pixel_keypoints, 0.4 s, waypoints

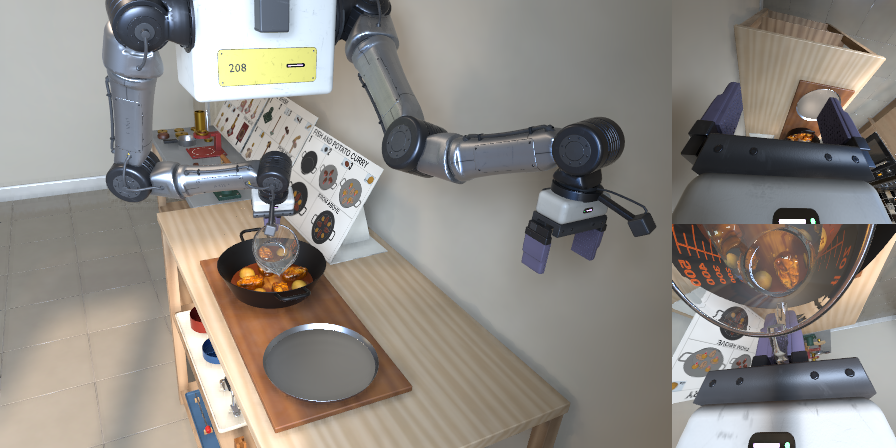R -160 -5 1346, -14 63 77, -97 7 -23, 10. L 341 46 833, -4 89 45, -90 16 -41, 94. Base. Camera 786, 5 -89 -45

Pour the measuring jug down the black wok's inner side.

R438447494439495496430495497 L740435500 B500500500
